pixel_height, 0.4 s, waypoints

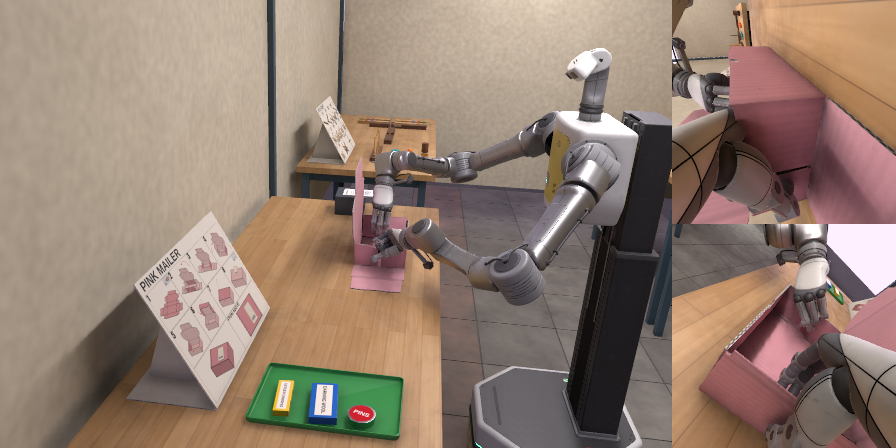R 178 743 1904, -9 100 -2, -13 -3 -99, 35, tips 15 26 134, 25 76 135, 6 78 135, -12 74 131. L 129 749 1686, -81 57 12, -14 0 -99, 0, tips 18 -44 122, 20 -57 123, 7 -49 67, -11 -47 60. Base. Camera 784, 1 36 93, 100 -3 0

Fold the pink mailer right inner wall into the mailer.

R381232026503500500480t500512497i500493499m500496500r500498500 L370258028500500502500t503476487i505522485m500500500r500501500 B500500500
